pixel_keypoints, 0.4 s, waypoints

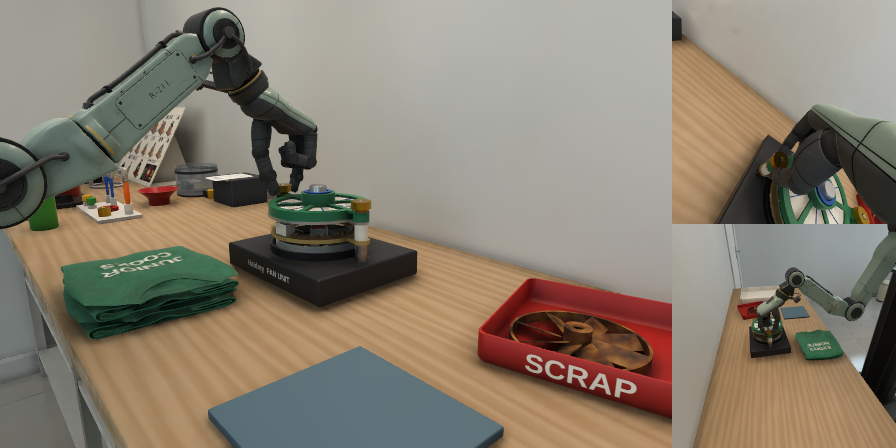R -90 -71 841, 2 97 24, 76 -17 62, 12, tips 16 34 148, 21 77 151, 9 54 84, -14 50 75. Base. Camera 269, -2 -97 -24

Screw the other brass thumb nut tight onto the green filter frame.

R444332500438440497456435503t497496500i505504500m500500499r500500500 B500500500
